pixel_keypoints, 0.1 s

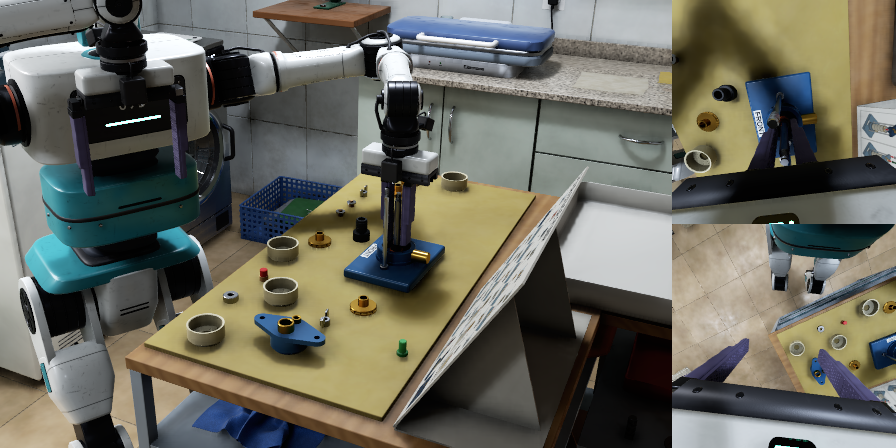R -298 -69 1191, -1 91 42, 86 -21 46, 128. L 112 22 1471, 0 91 42, 88 20 -43, 24. Base. Camera 713, 1 -91 -42

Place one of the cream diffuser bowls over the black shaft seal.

R305348508276468522350455493 L563400489 B500500500
